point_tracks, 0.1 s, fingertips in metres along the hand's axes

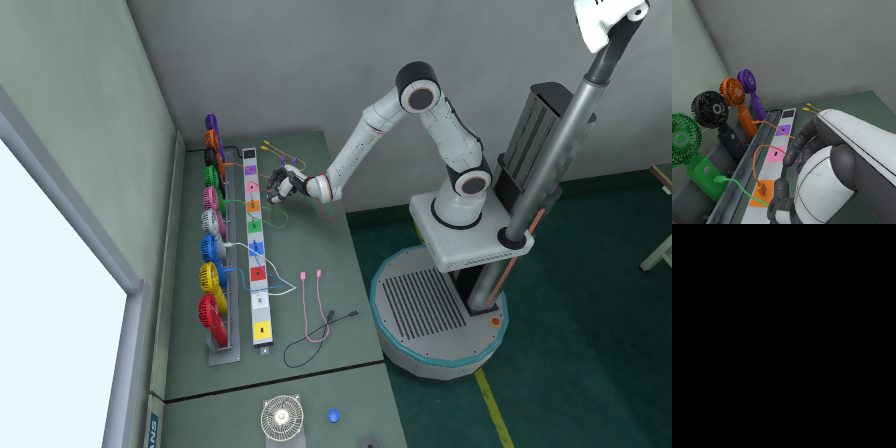R -247 -112 1450, -77 44 45, -8 -77 63, 9, tips 24 45 155, 25 89 157, 9 62 105, -14 57 94, -30 55 85. Base. Camera 1137, -1 -64 -77
0: (290.7, 175.3, 1.396)
1: (266.4, 194.9, 1.440)
2: (266.6, 189.0, 1.459)
3 thumb: (0.024, 0.045, 0.155)
4 index: (0.025, 0.089, 0.157)
5 middle: (0.009, 0.062, 0.105)
6 ring: (-0.014, 0.057, 0.094)
7 little: (-0.030, 0.055, 0.085)
base: (0.000, 0.000, 0.000)

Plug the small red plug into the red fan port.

0: (290.6, 175.7, 1.394)
1: (266.4, 195.2, 1.439)
2: (266.6, 189.3, 1.458)
4 index: (0.025, 0.089, 0.156)
5 middle: (0.008, 0.062, 0.105)
6 ring: (-0.014, 0.057, 0.093)
7 little: (-0.031, 0.056, 0.084)
base: (-0.002, -0.007, 0.000)
